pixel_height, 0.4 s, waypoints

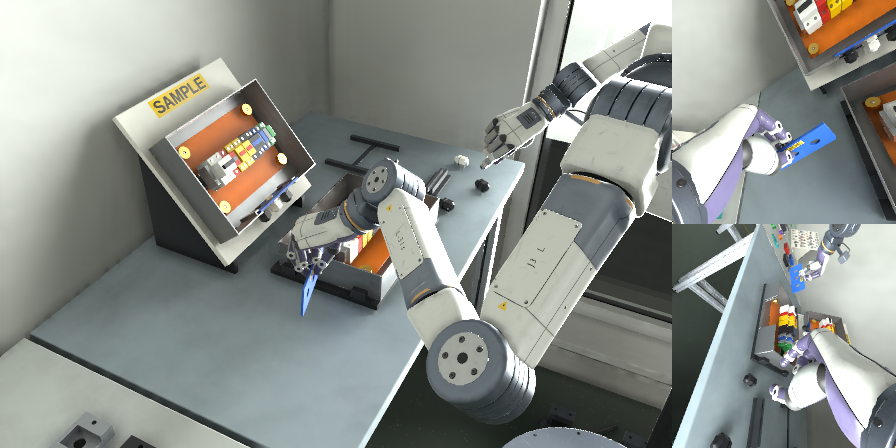R 326 698 1187, -45 85 26, -70 -16 -70, 17, tips 15 24 124, 15 69 126, 7 43 74, -10 41 66, -22 39 59. L -38 701 846, -12 99 3, 97 13 -20, 0, tips 15 -39 124, 24 -53 126, 6 -53 125, -10 -42 56, -22 -41 51. Base. Camera 837, 0 59 81, 100 0 0

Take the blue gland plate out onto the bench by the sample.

R491161138500500500499t500500500i500500500m500500500l500500500 L254271095501485507500t502482493i498511496m500509496r500500500l501500500 B500500500
